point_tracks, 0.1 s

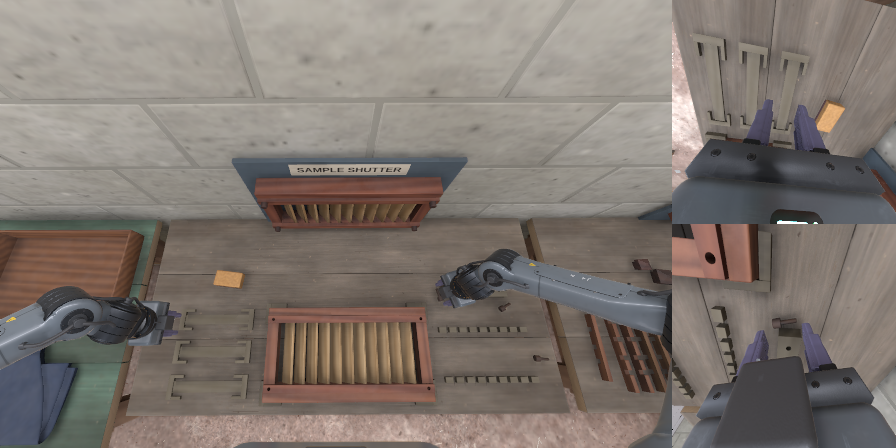R 343 218 860, 0 36 93, -27 -90 35, 50. L -435 265 725, -2 36 93, 0 -93 36, 32. Base. Head 0 69. Camera 943, 0 -36 -93
0: (460.0, 286.4, 0.748)
1: (448.4, 303.1, 0.847)
2: (439.2, 281.2, 0.872)
10: (142.4, 321.5, 0.613)
11: (173.5, 312.5, 0.734)
12: (169.2, 333.3, 0.715)
base: (0.000, 0.000, 0.000)
head: (-0.002, 1.200)

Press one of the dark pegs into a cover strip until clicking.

0: (458.7, 286.7, 0.757)
1: (447.5, 303.2, 0.857)
2: (438.4, 281.6, 0.881)
10: (142.3, 321.6, 0.613)
11: (173.5, 312.6, 0.734)
12: (169.1, 333.5, 0.715)
